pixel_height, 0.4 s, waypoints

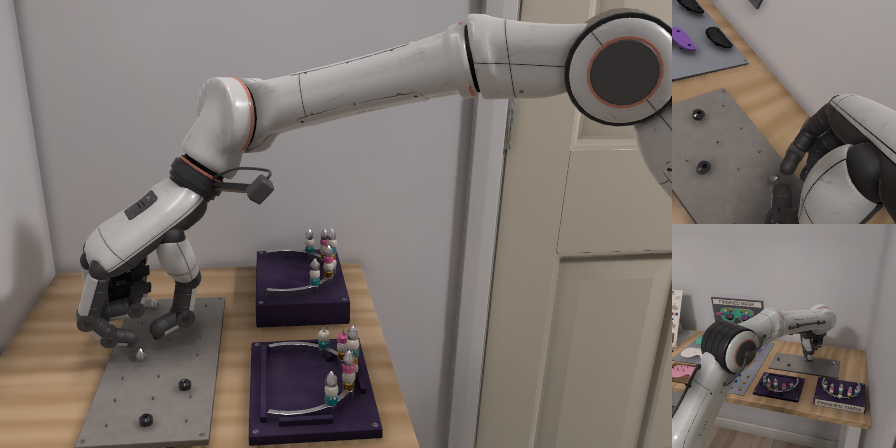R -225 418 694, -1 100 1, -89 0 -45, 3, tips 24 49 154, 26 84 157, 9 62 105, -14 57 94, -30 55 84. Base. Camera 440, 0 36 93, 100 -1 0

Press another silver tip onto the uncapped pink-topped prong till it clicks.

R139353008500500500499t500502500i500497500m500500500r500500500l500500500 B500500500
